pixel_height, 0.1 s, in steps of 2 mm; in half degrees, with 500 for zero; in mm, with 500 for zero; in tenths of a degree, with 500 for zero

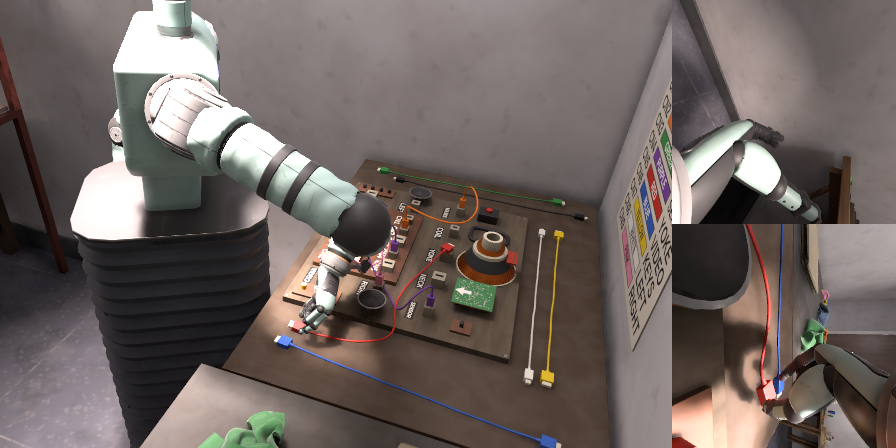R -31 785 803, -60 80 -3, 4 0 -100, 18, tips 13 18 105, 13 61 105, 5 36 60. L -295 903 1335, 92 -35 18, -15 -74 -65, 81, tips 13 10 103, 18 -89 104, 3 -90 105. Base. Camera 1613, 2 56 82, 100 -4 0

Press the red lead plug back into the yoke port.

R303312425500500500502t500499500i499501501m500500502 L219216355t500500500i500500500m500500500 B500500500
